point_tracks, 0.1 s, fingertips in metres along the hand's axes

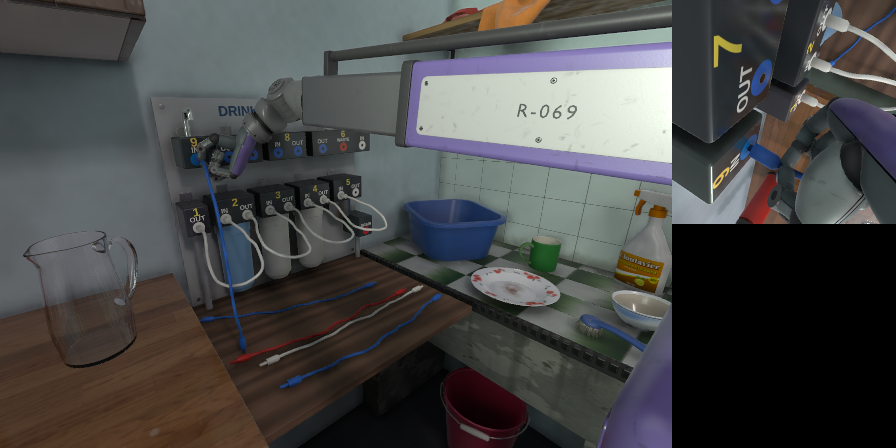R -292 -130 648, -98 11 -17, 2 89 46, 0, tips 18 42 103, 19 56 102, 7 33 70, -8 29 65, -16 31 57. Base. Camera 462, -3 -95 -31
0: (253.3, 156.1, 0.668)
1: (192.9, 155.4, 0.643)
2: (195.0, 164.9, 0.652)
3 thumb: (0.018, 0.042, 0.103)
4 index: (0.019, 0.056, 0.102)
5 middle: (0.007, 0.033, 0.070)
6 ring: (-0.008, 0.029, 0.065)
7 little: (-0.016, 0.031, 0.057)
base: (0.000, 0.000, 0.000)

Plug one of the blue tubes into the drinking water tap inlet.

0: (251.5, 155.8, 0.676)
1: (191.8, 155.1, 0.651)
2: (193.9, 164.5, 0.660)
3 thumb: (0.022, 0.064, 0.084)
4 index: (0.025, 0.036, 0.086)
6 ring: (-0.008, 0.029, 0.063)
7 little: (-0.016, 0.031, 0.058)
